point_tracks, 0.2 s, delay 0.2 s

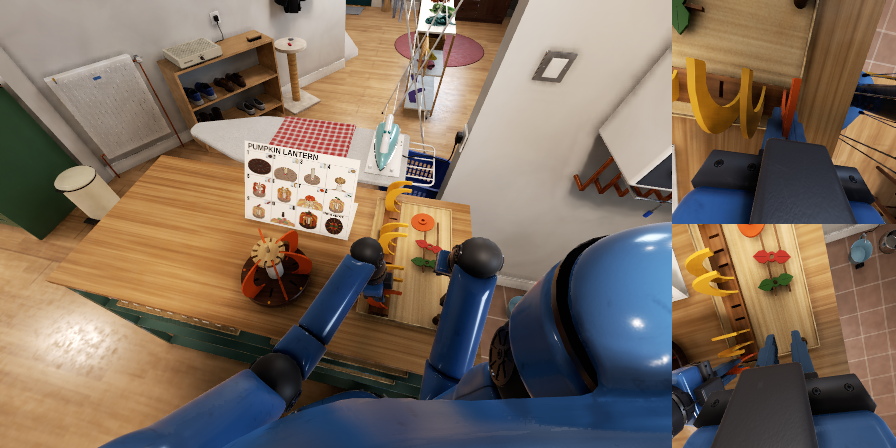R 287 123 725, 11 28 95, 95 24 -18, 22. L 127 208 813, 25 63 74, -23 78 -58, 10. Base. Camera 1740, 0 -60 -80
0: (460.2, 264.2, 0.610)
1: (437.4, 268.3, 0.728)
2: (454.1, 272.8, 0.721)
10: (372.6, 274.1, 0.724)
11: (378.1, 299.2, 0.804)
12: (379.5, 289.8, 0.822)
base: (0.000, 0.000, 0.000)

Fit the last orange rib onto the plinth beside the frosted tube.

0: (460.2, 264.3, 0.610)
1: (437.4, 268.3, 0.728)
2: (454.1, 272.8, 0.721)
10: (373.5, 269.5, 0.705)
11: (379.3, 294.1, 0.788)
12: (380.2, 287.6, 0.799)
